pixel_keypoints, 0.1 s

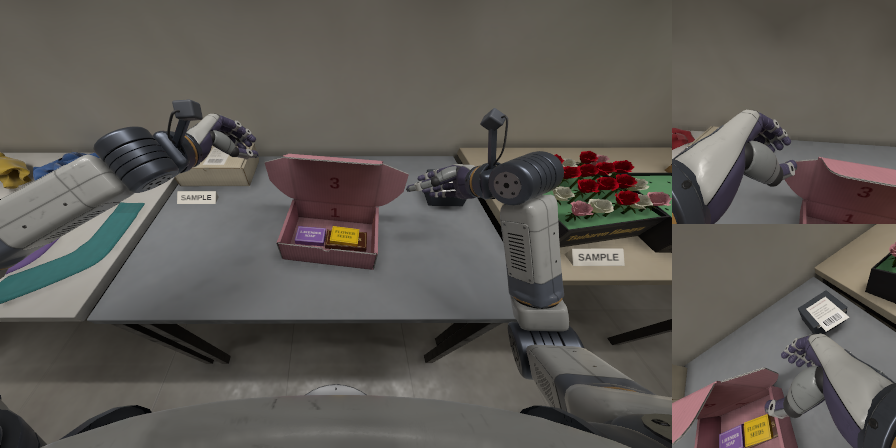R 201 -98 559, -76 12 64, 57 -35 75, 71, tips 15 4 125, 21 90 126, 4 90 125, -12 90 122, -28 92 108. L -191 -174 513, 58 8 81, 34 88 -33, 24, tips 15 -27 124, 21 -66 125, 4 -66 125, -13 -67 121, -27 -69 109. Base. Head 0 50. Camera 563, 0 -65 -76

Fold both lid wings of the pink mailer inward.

R637419501574446496586433506t500500500i500500500m500501500r500500500l500500500 L358358602415401554413388565t500500501i500501499r500500500l500500500 B500500500 E499500
